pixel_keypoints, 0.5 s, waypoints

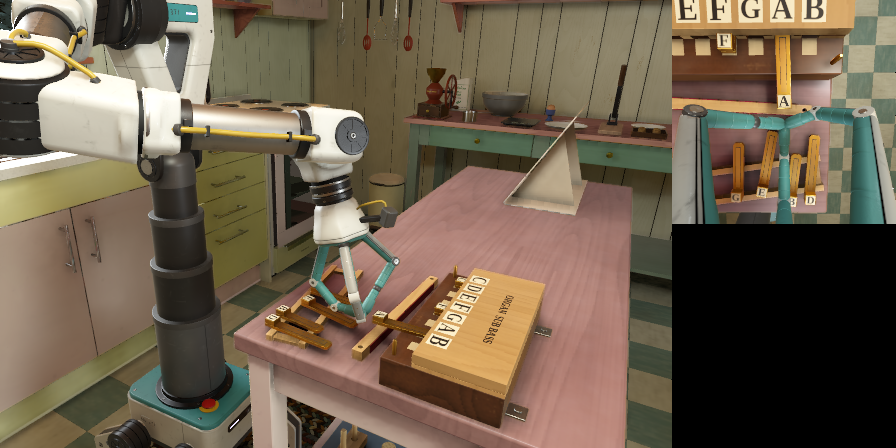R 45 158 746, 24 95 21, -85 30 -43, 0, tips 0 -5 168, 6 4 168, -5 3 169. Base. Camera 438, 1 -94 -35

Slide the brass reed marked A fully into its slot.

R538552474560660475550668475t500504498i496497497m504497497 B500501500
